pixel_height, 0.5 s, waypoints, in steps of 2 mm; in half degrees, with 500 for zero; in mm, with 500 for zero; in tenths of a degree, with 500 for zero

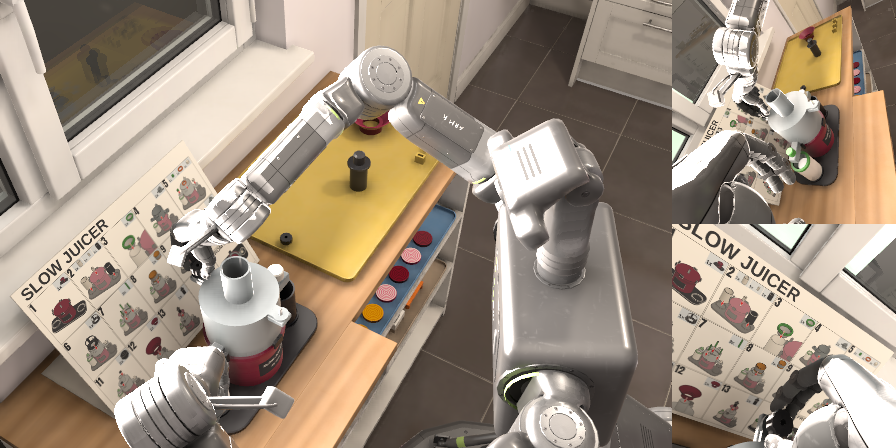R -225 936 759, -1 100 -1, -75 0 66, 18, tips 15 31 124, 24 64 125, 7 64 125, -10 43 56, -22 42 51. L -145 804 428, 0 100 1, 7 1 -100, 32, tips 15 -23 124, 24 -70 125, 6 -70 125, -10 -40 66, -22 -39 59. Base. Camera 1957, 0 74 68, 100 0 0

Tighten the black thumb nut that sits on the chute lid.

R197266511500602500485t504521492i497488496m499489495r499500500l501499501 L213409577500500500501t500500500i500500500r500500500l501500499 B500500500
